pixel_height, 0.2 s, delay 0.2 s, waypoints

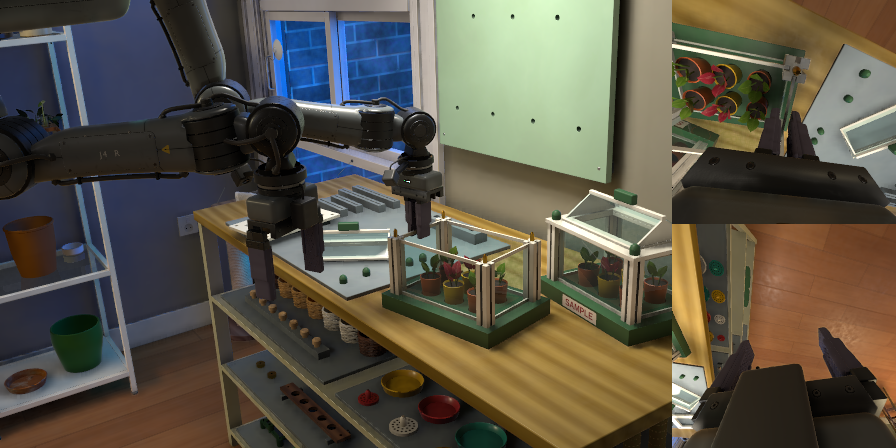R -91 390 939, 0 100 0, -59 0 -81, 94. L 129 499 1393, 0 100 0, -65 0 76, 15. Base. Camera 643, -2 32 95, 100 7 0

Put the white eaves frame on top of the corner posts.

R290275254 L405201195499500501537 B500500500
